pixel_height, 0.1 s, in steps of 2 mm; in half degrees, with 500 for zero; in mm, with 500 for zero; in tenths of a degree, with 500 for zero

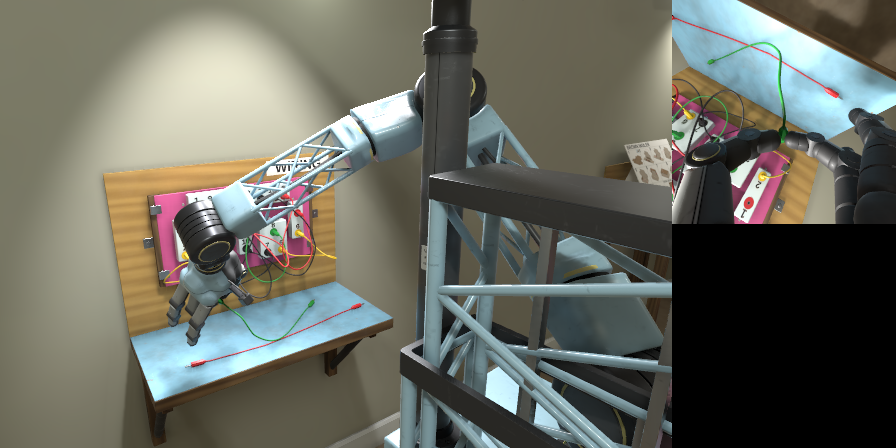R -265 440 898, -15 76 64, -65 40 -64, 4, tips 0 -16 158, 30 93 176, 0 11 162, -30 94 177. Base. Camera 1342, 0 29 96, 100 1 0

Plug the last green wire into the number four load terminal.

R225295451500503500496t500509494i500500500m500487493r500499500 B500500511
